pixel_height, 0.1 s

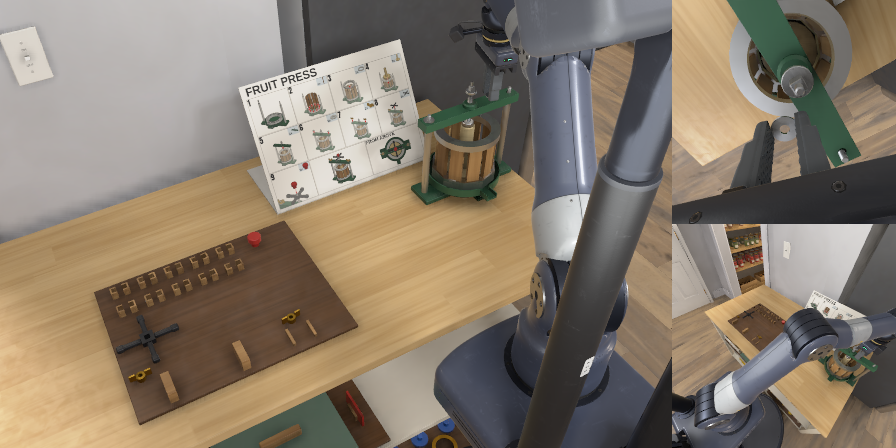R 302 782 1241, 1 100 1, -22 -1 97, 22. Base. Camera 1041, -3 68 73, 100 4 0

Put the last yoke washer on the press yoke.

R490090259500500500494 B500474498
